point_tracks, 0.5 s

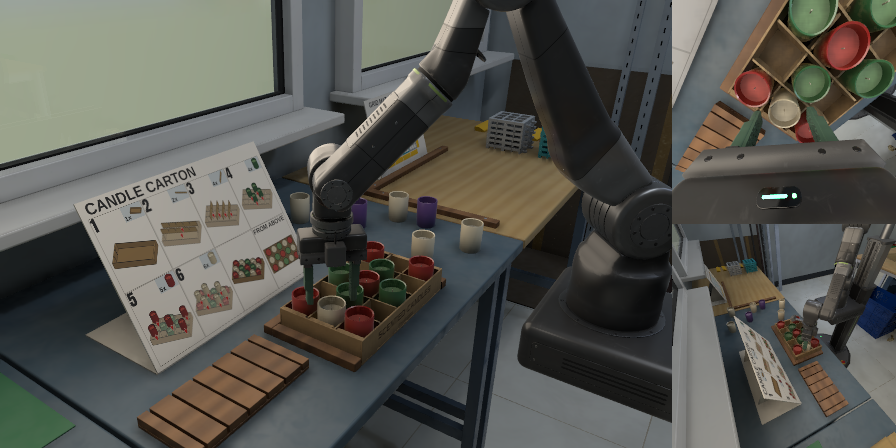R -8 121 1025, -1 91 42, 98 -7 17, 64. Base. Camera 625, 1 -91 -41
0: (330.7, 230.3, 0.976)
1: (306.2, 295.3, 1.018)
2: (354.1, 291.0, 1.033)
base: (0.000, 0.000, 0.000)

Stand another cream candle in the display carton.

0: (327.3, 188.6, 1.040)
1: (304.4, 251.4, 1.082)
2: (349.6, 247.9, 1.097)
